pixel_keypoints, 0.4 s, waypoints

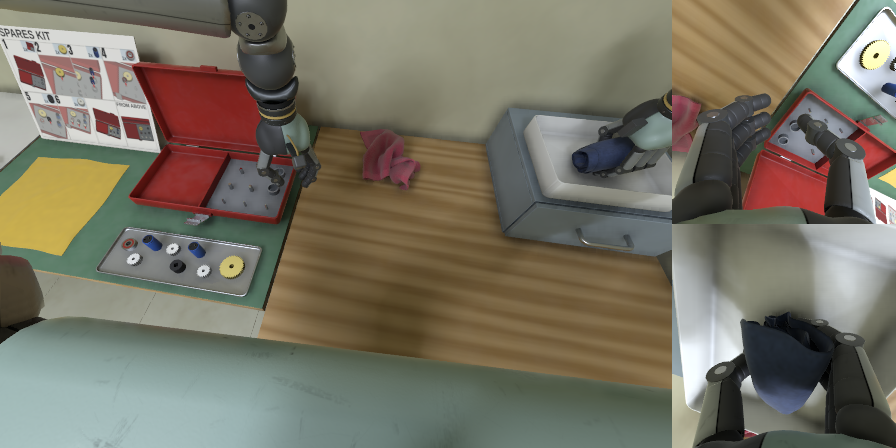R 597 -143 582, 12 36 92, 19 90 -38, 25, tips 0 -22 146, 23 20 147, 0 20 147, -23 20 147. L -94 -100 551, -1 53 85, -94 29 -19, 31, tips 0 25 145, 23 -23 146, 0 -23 147, -23 -23 147. Base. Camera 586, 0 -53 -85

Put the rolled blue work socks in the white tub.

R822344500755379515779428484t500470500i500519502m500520502r500520502 L445356500444432501465424499t500500500i500500500m500500500r500500500 B500500500
